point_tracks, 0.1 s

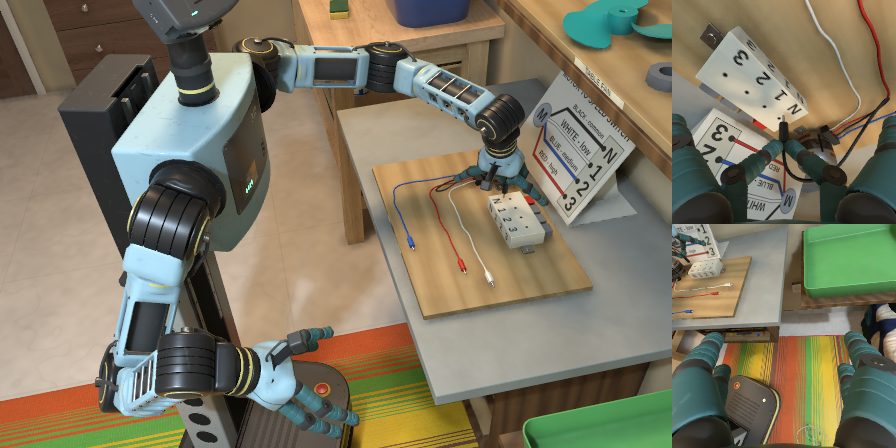R -9 216 864, 75 23 61, 26 76 -60, 112, tips 19 -66 131, 19 66 131, -19 66 131, -19 -66 131. L 351 -80 1314, 25 51 83, -85 -29 44, 112, tips 19 92 115, 19 -92 115, -19 -8 131, -19 8 131. Base. Camera 947, -8 -75 -66
0: (256.0, 371.9, 0.790)
1: (316.8, 338.0, 0.904)
2: (340.7, 424.4, 0.824)
3: (0.019, -0.066, 0.131)
4: (0.019, 0.066, 0.131)
5: (-0.019, 0.066, 0.131)
6: (-0.019, -0.066, 0.131)
10: (500.2, 150.7, 1.215)
11: (472.2, 176.8, 1.343)
12: (532.8, 193.6, 1.285)
13: (0.019, 0.092, 0.115)
14: (0.019, -0.092, 0.115)
15: (-0.019, -0.008, 0.131)
16: (-0.019, 0.008, 0.131)
base: (0.000, 0.000, 0.000)

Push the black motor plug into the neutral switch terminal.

0: (256.1, 371.8, 0.790)
1: (316.8, 338.0, 0.904)
2: (340.8, 424.4, 0.824)
10: (499.2, 157.9, 1.225)
11: (477.3, 176.0, 1.359)
12: (535.6, 195.1, 1.295)
15: (-0.020, 0.001, 0.127)
16: (-0.019, -0.002, 0.126)
